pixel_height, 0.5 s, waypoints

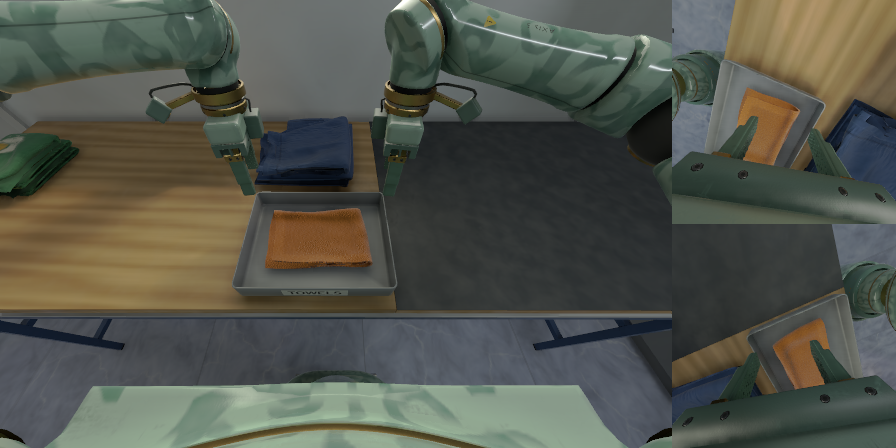R 101 296 318, -1 99 -10, -16 -10 -98, 70. L -162 297 321, 1 99 -10, -16 10 98, 70. Base. Head 0 55. Camera 473, 0 82 57, 100 0 0

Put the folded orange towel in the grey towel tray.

R439185199505518498515 L206185198506482501515 B500500500
